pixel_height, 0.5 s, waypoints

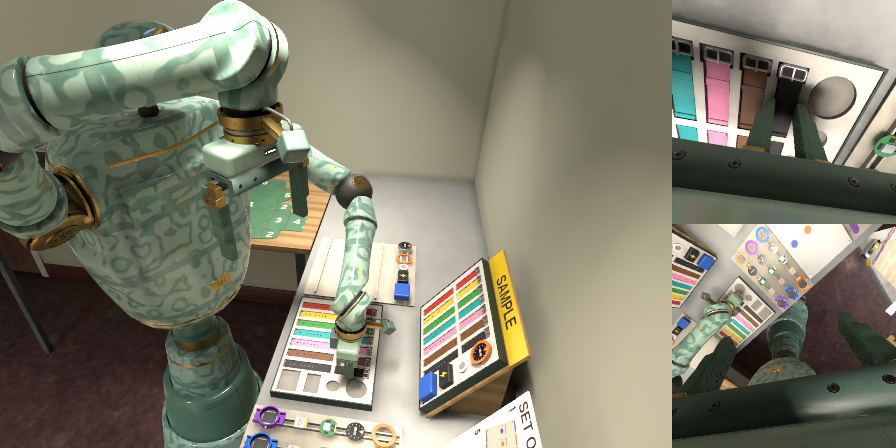R -89 302 458, 3 100 -2, -64 0 -77, 110. L 27 852 680, 0 100 0, -17 0 -99, 21. Base. Camera 885, 0 55 84, 100 1 0

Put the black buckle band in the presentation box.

R266225583 L349367033500500500515 B500500500
